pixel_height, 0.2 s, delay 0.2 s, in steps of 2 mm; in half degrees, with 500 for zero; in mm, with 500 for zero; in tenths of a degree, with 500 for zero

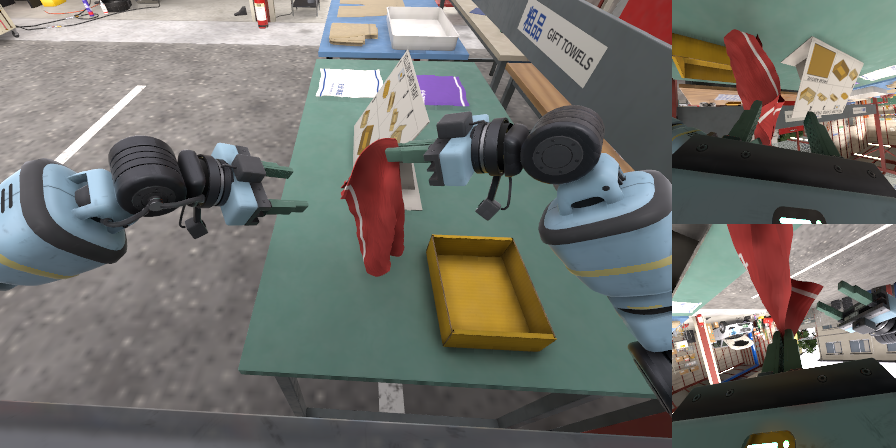R 93 277 395, -75 41 51, -57 0 -83, 3. L -73 335 376, 69 53 49, -40 -28 87, 60. Base. Camera 1395, 0 75 67, 100 0 0

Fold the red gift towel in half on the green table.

R397146560500519500502 L301181532508493501500 B500500500
